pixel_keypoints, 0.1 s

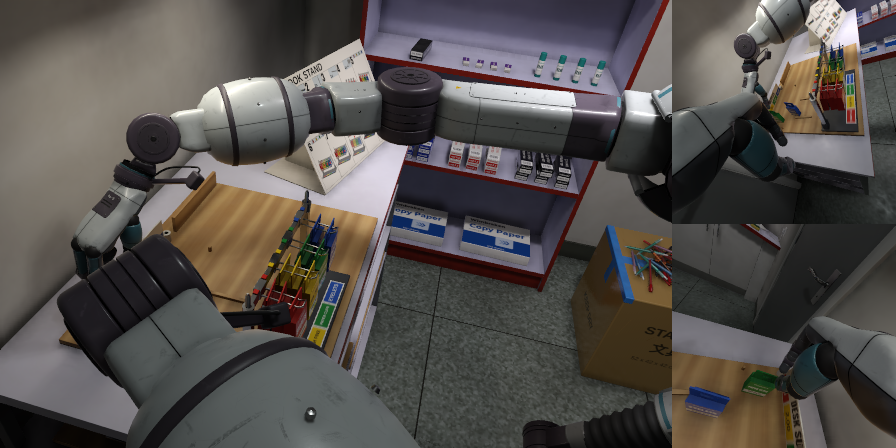R -371 97 882, -11 82 56, -60 40 -70, 0, tips 22 45 153, 24 73 155, 9 54 92. L -175 164 597, -8 79 60, 34 59 -73, 11, tips 21 -36 153, 23 -81 155, 9 -54 93. Base. Camera 756, 8 -79 -60

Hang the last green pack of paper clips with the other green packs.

R273503507t500505500i501496501m500500500 L335601499348731497345694502t500500500i500500500m500500500 B500500500
